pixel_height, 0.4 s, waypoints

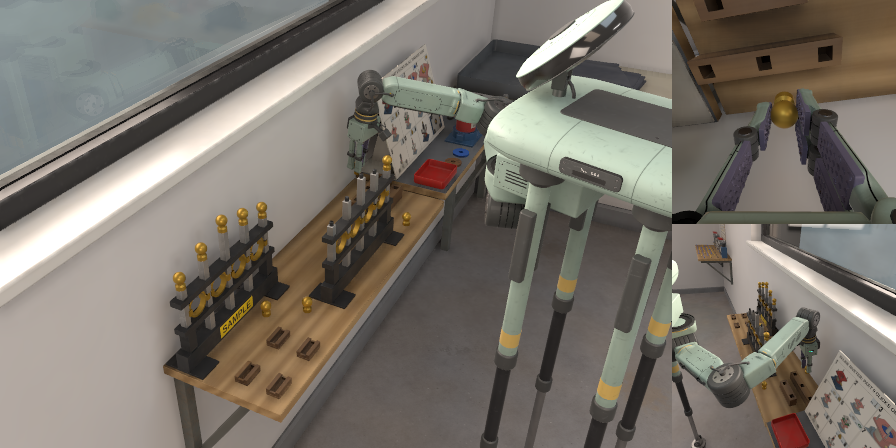R 65 968 1815, -11 99 9, -59 0 -81, 22. Base. Camera 1096, 0 55 84, 100 0 0

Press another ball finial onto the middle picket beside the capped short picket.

R361148230500551500478 B500500500
